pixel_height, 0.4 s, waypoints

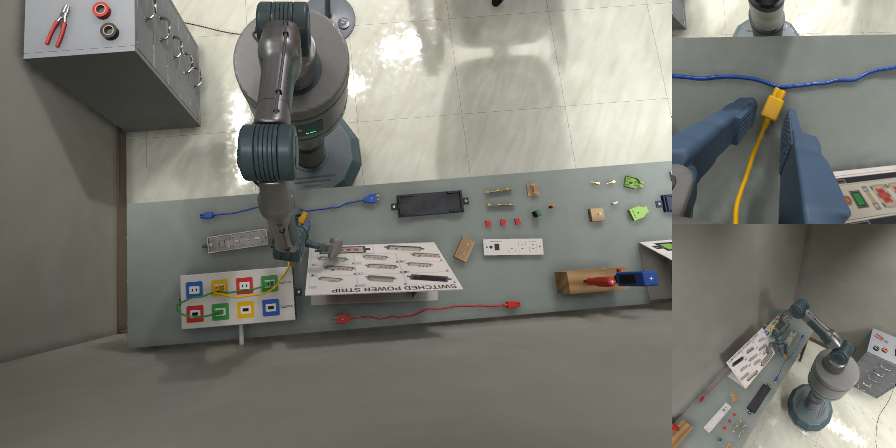R -95 1277 185, 11 91 40, 96 1 -27, 33. Base. Camera 1307, 1 99 14, 100 -1 0

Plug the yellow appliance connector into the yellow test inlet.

R304221018500501500500
